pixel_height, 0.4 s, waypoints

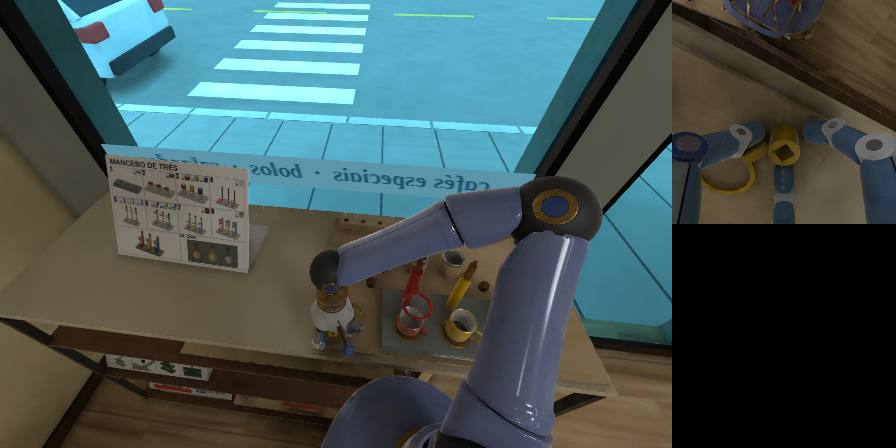R -7 667 290, 1 100 0, -99 1 16, 38, tips 0 -27 146, 23 13 147, -23 13 146. Base. Camera 698, 0 72 70, 100 0 0

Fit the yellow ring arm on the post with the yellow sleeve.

R332331032500500500487t500505500i496498500m505498500 B500501500
